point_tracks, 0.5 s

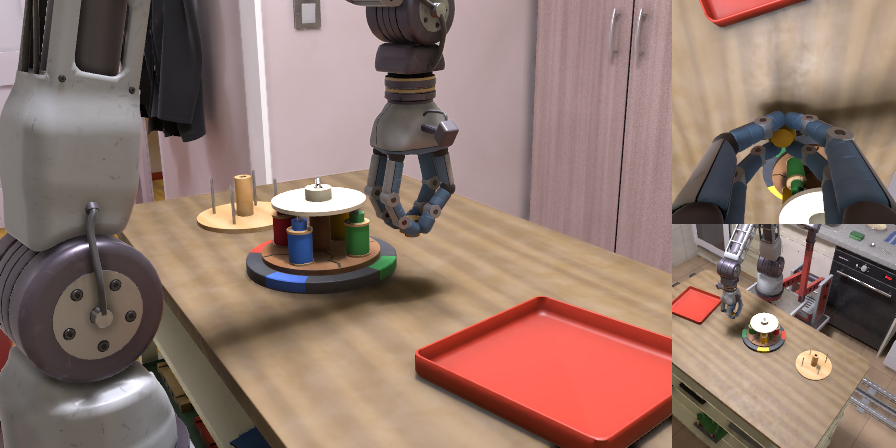R 92 -4 928, 3 95 31, -90 16 -41, 0, tips 20 -5 143, 18 7 144, -18 9 145, -18 -11 145. Base. Camera 373, -4 -95 -30
0: (409.3, 123.7, 0.892)
1: (416.5, 218.7, 0.933)
2: (402.7, 221.4, 0.924)
3: (0.020, -0.005, 0.143)
4: (0.018, 0.007, 0.144)
5: (-0.018, 0.009, 0.145)
6: (-0.018, -0.011, 0.145)
base: (0.000, 0.000, 0.000)

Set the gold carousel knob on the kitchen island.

0: (413.5, 184.9, 0.910)
1: (421.1, 275.8, 0.950)
2: (407.4, 278.8, 0.942)
3: (0.018, 0.003, 0.139)
4: (0.018, -0.011, 0.135)
5: (-0.018, -0.010, 0.135)
6: (-0.018, 0.010, 0.134)
